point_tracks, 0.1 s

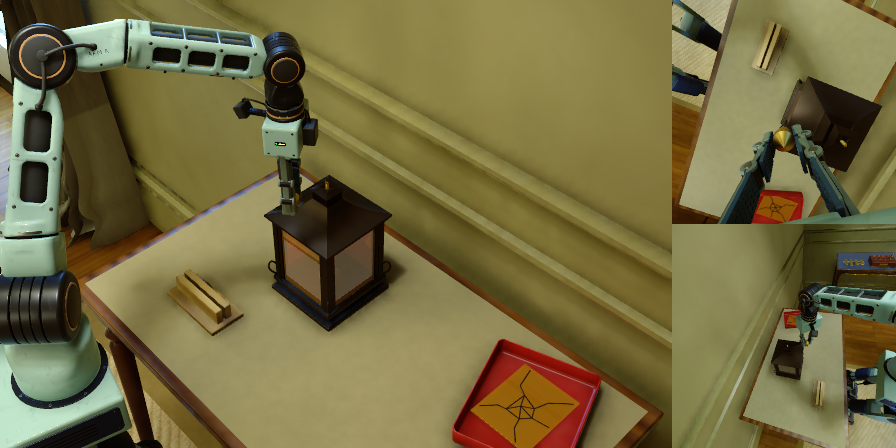R -79 -47 1509, 2 75 67, 17 -66 73, 28. Base. Camera 1285, -2 -75 -66
0: (286.6, 141.7, 1.429)
1: (287.7, 205.1, 1.492)
2: (293.2, 187.7, 1.527)
base: (0.000, 0.000, 0.000)

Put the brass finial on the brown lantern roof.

0: (298.7, 118.8, 1.434)
1: (301.5, 181.3, 1.499)
2: (302.3, 167.8, 1.528)
